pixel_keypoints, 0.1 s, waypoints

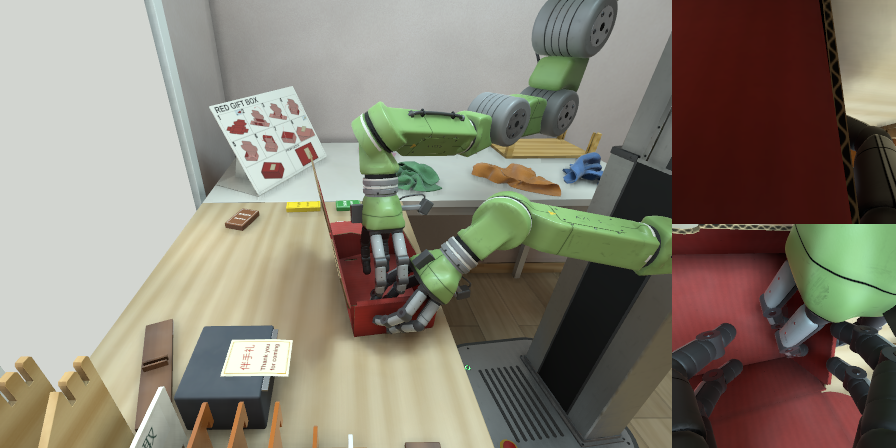R 84 94 612, 5 97 22, 12 22 -97, 79, tips 18 -48 146, 18 47 147, -18 48 146, -18 -48 146. L 84 158 594, -71 65 25, 16 50 -85, 26, tips 18 19 146, 18 -23 147, -18 -14 147, -18 20 147. Base. Camera 1258, -1 -86 -51

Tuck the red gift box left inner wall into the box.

R544479501539562505553593496i500500500m500500500r500499500 L600571496548641516545629478t500489496i500516495m500515493r500483494 B500500500
